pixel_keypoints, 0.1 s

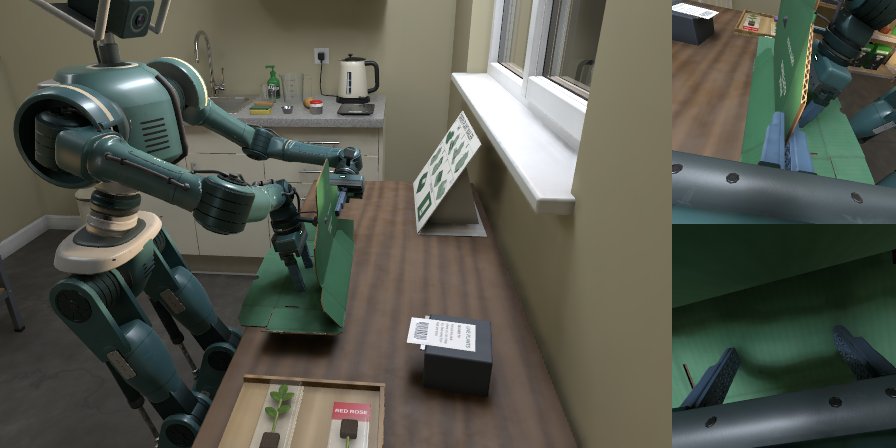R -75 120 1197, 27 89 37, -11 41 -90, 100. L -2 -34 1285, -21 70 -68, -97 -6 24, 2. Base. Camera 618, -2 -91 -41

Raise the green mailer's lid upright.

R453512501473562498464597504 L519428493507470489513472491 B500500500
